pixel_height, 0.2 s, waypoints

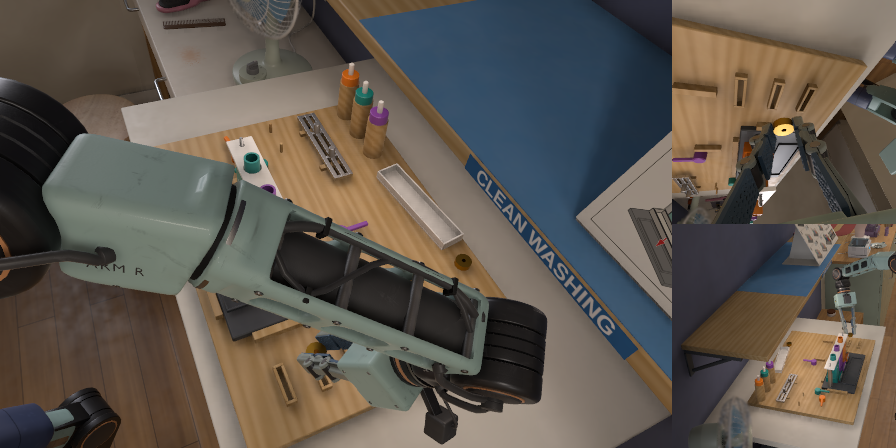R 28 576 258, -44 83 35, -60 1 -80, 25. Base. Camera 671, 6 78 62, 100 -8 0

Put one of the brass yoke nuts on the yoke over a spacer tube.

R251348127499430500492 B500500500
